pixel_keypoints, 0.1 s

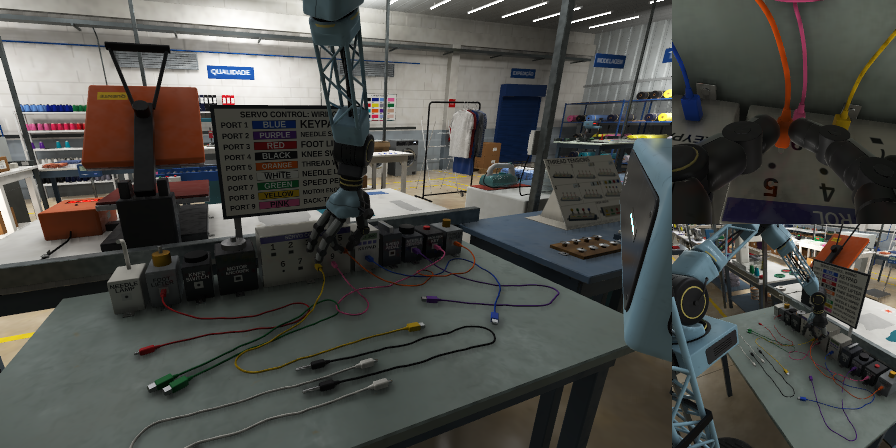R 27 61 923, -7 90 44, -89 14 -42, 6, tips 0 -15 175, 30 94 176, 0 14 177, -30 95 176. Camera 451, -1 -95 -30

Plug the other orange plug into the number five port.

R511473507510530505505531509t500527486i500500500m500462476r500500500
